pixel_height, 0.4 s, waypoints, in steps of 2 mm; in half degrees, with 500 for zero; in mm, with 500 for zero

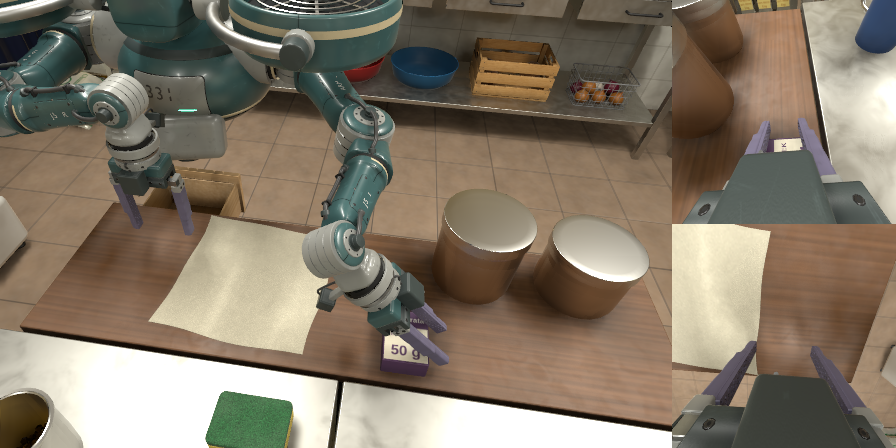R -279 532 528, 0 100 0, -99 0 15, 80. L 159 552 325, 67 74 -8, -11 0 -99, 40. Camera 1432, 2 70 71, 100 -3 0

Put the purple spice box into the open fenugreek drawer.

R161223450 L444328454503515503540
